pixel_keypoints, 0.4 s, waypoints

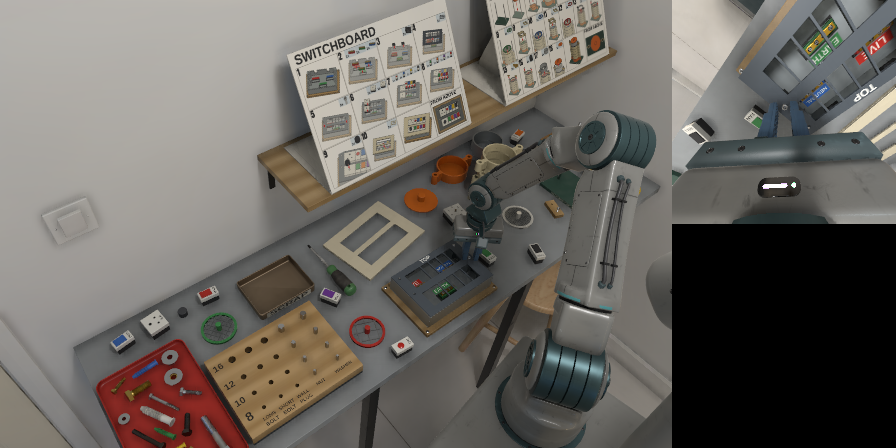R 339 78 1433, -1 68 74, -100 -6 5, 17. Base. Camera 1182, 0 -68 -74

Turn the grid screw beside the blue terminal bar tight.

R641496500636543502629546497 B500500500
